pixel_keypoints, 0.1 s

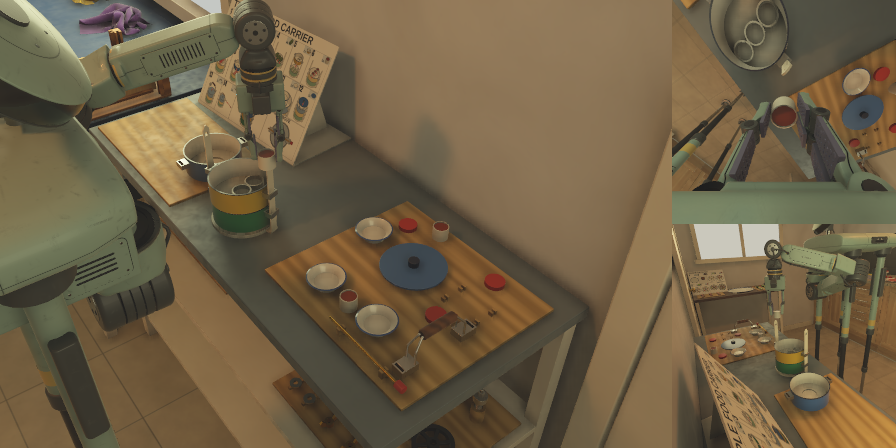R -133 -143 1323, 2 78 63, 99 -9 8, 33. Base. Camera 1742, 0 -78 -63

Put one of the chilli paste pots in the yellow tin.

R401284516395367518419370511 B500500500
